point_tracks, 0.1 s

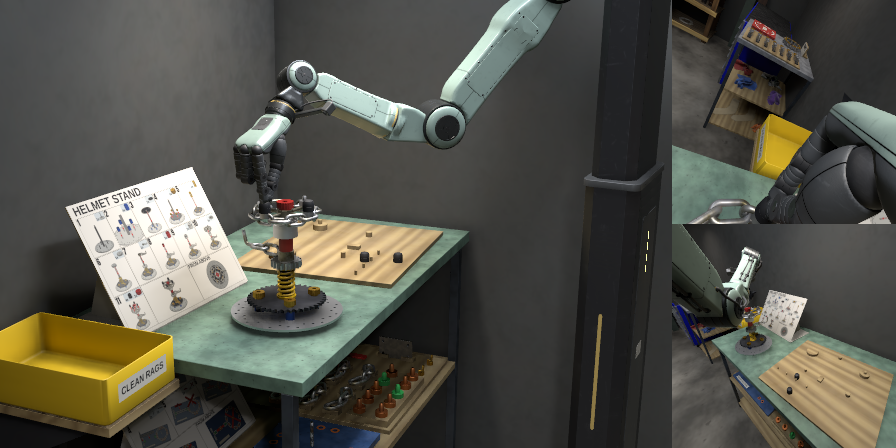R -145 -60 1977, 0 99 14, -63 11 -77, 0, tips 20 47 149, 23 61 150, 8 52 81, -13 49 72. Camera 763, 0 -96 -27
0: (262.7, 134.1, 1.960)
1: (266.6, 193.1, 1.985)
2: (259.8, 193.9, 1.970)
3: (0.020, 0.047, 0.149)
4: (0.023, 0.061, 0.150)
5: (0.008, 0.052, 0.081)
6: (-0.013, 0.049, 0.072)

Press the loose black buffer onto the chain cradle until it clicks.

0: (261.7, 140.8, 1.962)
1: (267.0, 199.4, 1.989)
2: (260.1, 200.6, 1.973)
3: (0.021, 0.061, 0.143)
4: (0.025, 0.047, 0.144)
5: (0.008, 0.053, 0.081)
